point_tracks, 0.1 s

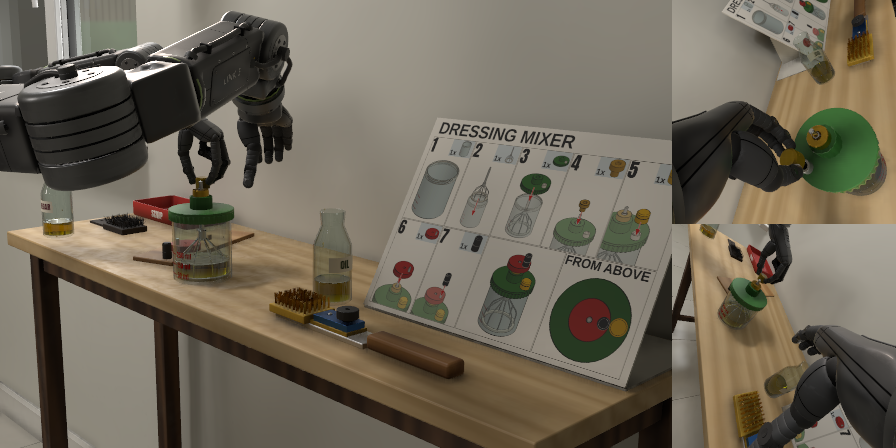R -104 -64 1178, 0 95 30, 5 -30 95, 81, tips 13 -25 94, 17 104 95, 3 104 96, -11 105 93, -24 99 76. L -217 -75 1474, -1 98 21, -99 -4 14, 16, tips 13 -25 105, 20 -53 105, 5 -54 105, -9 -36 47, -18 -35 43. Base. Camera 394, 1 -98 -21
0: (252.1, 80.7, 1.142)
1: (249.3, 183.5, 1.131)
2: (259.7, 164.1, 1.226)
3: (0.013, -0.025, 0.094)
4: (0.017, 0.104, 0.095)
5: (0.003, 0.104, 0.096)
6: (-0.011, 0.105, 0.093)
7: (-0.024, 0.099, 0.076)
10: (199.4, 101.9, 1.449)
11: (190.5, 176.1, 1.477)
12: (212.0, 176.8, 1.472)
13: (0.013, -0.025, 0.105)
14: (0.020, -0.053, 0.105)
15: (0.005, -0.054, 0.105)
16: (-0.009, -0.036, 0.047)
17: (-0.018, -0.035, 0.043)
base: (0.000, 0.000, 0.000)

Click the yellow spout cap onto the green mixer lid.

0: (252.1, 80.7, 1.143)
1: (249.3, 183.5, 1.131)
2: (259.8, 164.1, 1.227)
4: (0.018, 0.104, 0.095)
7: (-0.024, 0.100, 0.075)
10: (199.4, 101.9, 1.449)
11: (195.0, 176.2, 1.476)
12: (207.3, 176.6, 1.473)
13: (0.013, -0.039, 0.101)
14: (0.019, -0.046, 0.103)
15: (0.005, -0.047, 0.103)
